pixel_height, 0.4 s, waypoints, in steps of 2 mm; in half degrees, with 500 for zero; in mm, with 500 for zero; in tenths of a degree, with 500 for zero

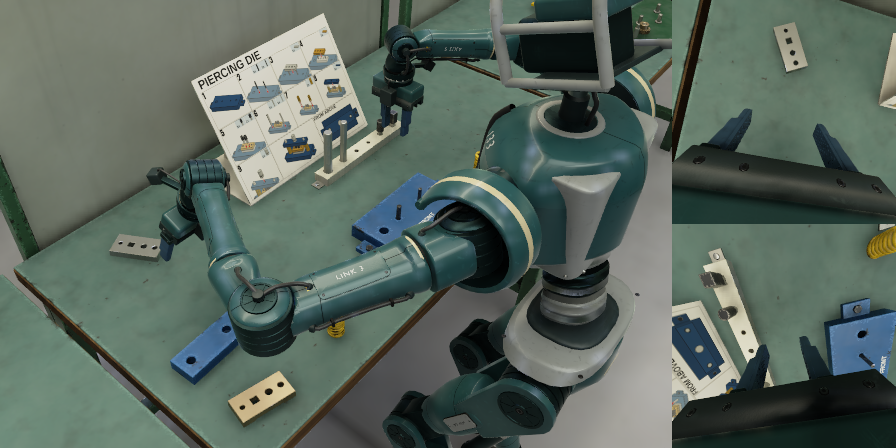R 138 901 1306, 0 100 0, 75 0 -66, 43. L -279 884 909, -31 92 25, 65 1 76, 86. Base. Camera 1834, 0 68 73, 100 0 0

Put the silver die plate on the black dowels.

R381108459500500501500 L148231453514458524500 B500500500
